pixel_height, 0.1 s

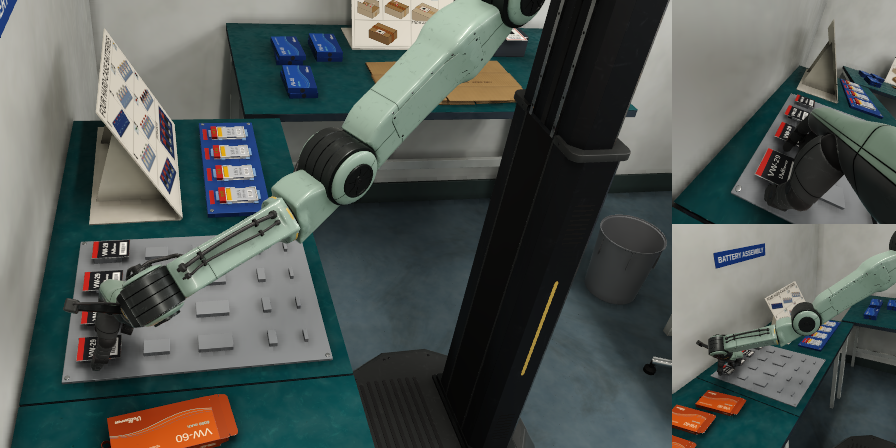R -313 882 822, -34 94 -7, -20 0 98, 41, tips 20 15 149, 20 97 150, 8 53 90, -13 49 80. Base. Camera 911, 6 59 81, 100 -9 0

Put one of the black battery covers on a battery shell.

R100344021500500500499t500500500i500500500m500500501r500500499 B500500500
